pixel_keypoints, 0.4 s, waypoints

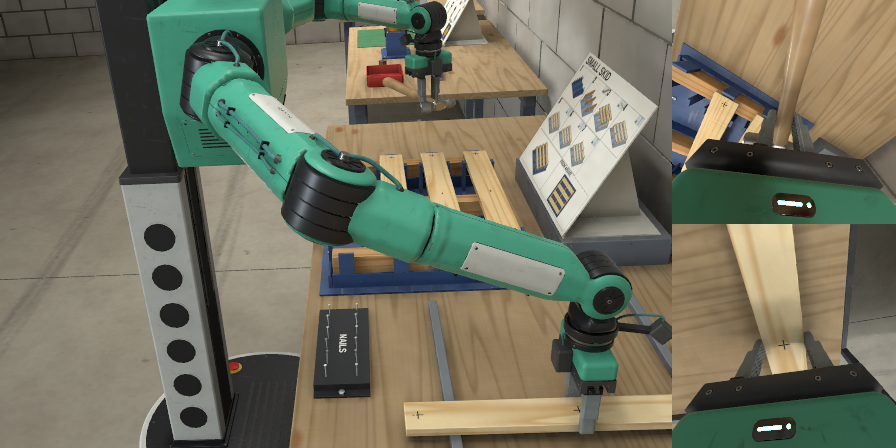R 350 265 1028, 5 90 44, -2 44 -90, 58. L 238 -317 1840, 6 89 45, 92 -23 32, 24. Base. Camera 749, -6 -89 -45

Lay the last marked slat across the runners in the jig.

R752658493736739490749787498 L591245500594313498587315502 B500500500
